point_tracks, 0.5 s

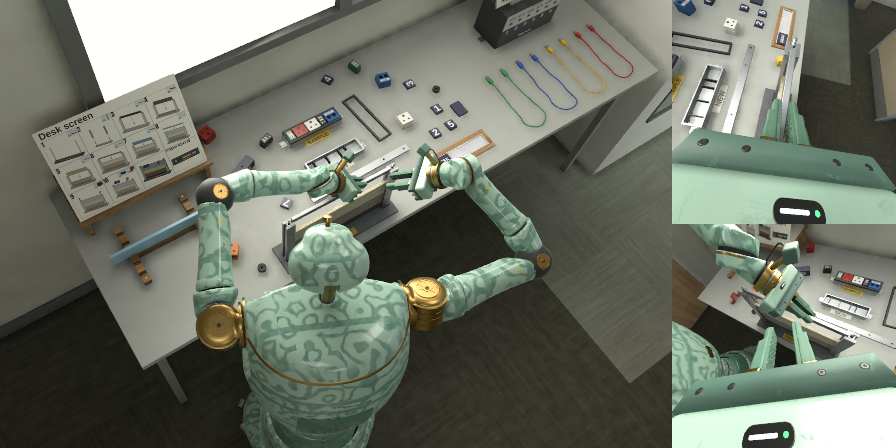R 152 -113 1771, -78 7 62, 30 -83 47, 23. L 72 -119 1933, 57 -4 82, 55 76 -35, 9. Base. Camera 2642, 8 -46 -88
0: (431.8, 175.3, 1.697)
1: (390.3, 187.0, 1.761)
2: (394.6, 173.8, 1.781)
10: (336.0, 181.3, 1.835)
11: (362.6, 185.4, 1.928)
12: (357.0, 178.0, 1.938)
base: (0.000, 0.000, 0.000)

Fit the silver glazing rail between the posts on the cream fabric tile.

0: (431.7, 175.3, 1.697)
1: (390.2, 187.0, 1.761)
2: (394.5, 173.8, 1.781)
10: (335.1, 183.9, 1.846)
11: (361.2, 186.1, 1.940)
12: (357.3, 181.0, 1.947)
